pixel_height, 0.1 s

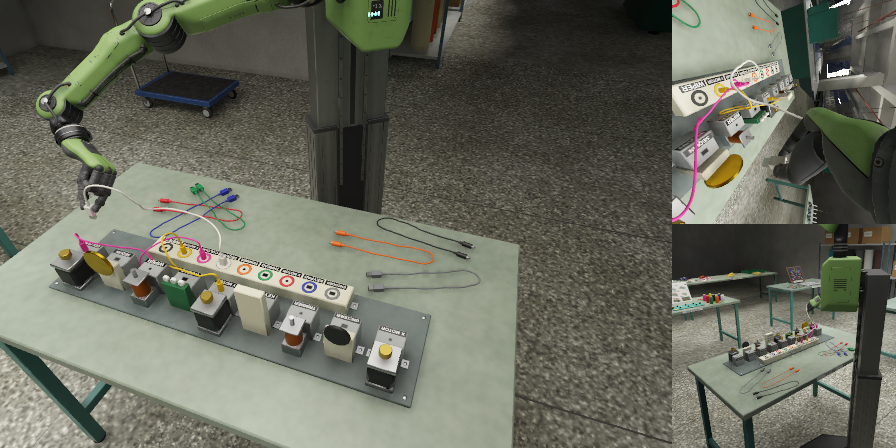R -538 552 703, -17 72 -67, 97 1 -23, 4, tips 14 32 125, 16 58 126, 6 45 62, -10 43 56. Base. Camera 796, -1 66 75, 100 1 0

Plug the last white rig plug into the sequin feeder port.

R094210225500500500496t502511497i502488496m500500500r500499501 B500500500
